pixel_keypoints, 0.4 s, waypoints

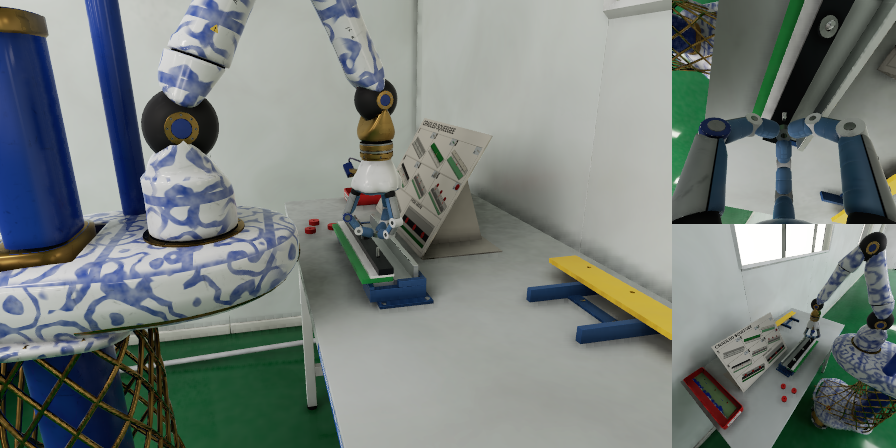R 78 23 905, 4 95 30, 100 -5 3, 12, tips 0 -14 132, 12 7 132, -13 7 132. Base. Camera 406, -4 -95 -30

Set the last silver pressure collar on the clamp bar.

R540431503536524503546523502t500505497i492496495m508495495 B500500500
